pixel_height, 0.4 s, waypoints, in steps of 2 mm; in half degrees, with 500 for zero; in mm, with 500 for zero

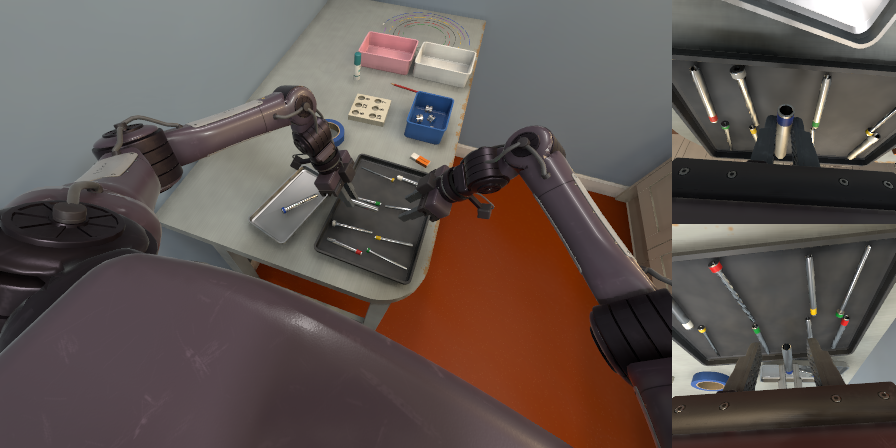R 171 589 391, -47 86 19, -38 0 -92, 48. L 38 633 445, 43 88 -18, 39 -1 92, 15. Camera 1520, 0 86 50, 100 0 0

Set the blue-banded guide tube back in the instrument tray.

R421207474500500499512 L350199443500499500485
